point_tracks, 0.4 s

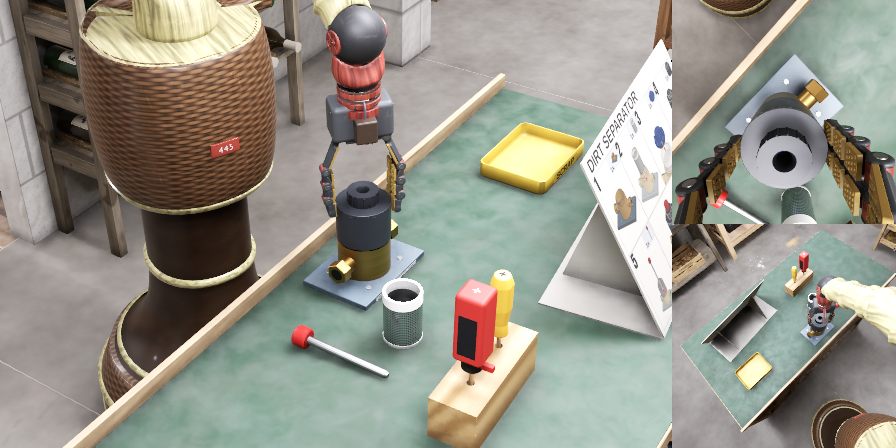R 41 -36 1717, 4 82 57, 98 -16 15, 84. Camera 1102, -3 -81 -58
0: (359.4, 132.0, 1.648)
1: (328.5, 204.9, 1.709)
2: (394.6, 194.5, 1.725)

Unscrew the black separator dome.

0: (361.2, 133.2, 1.646)
1: (350.5, 216.4, 1.682)
2: (374.5, 186.3, 1.748)
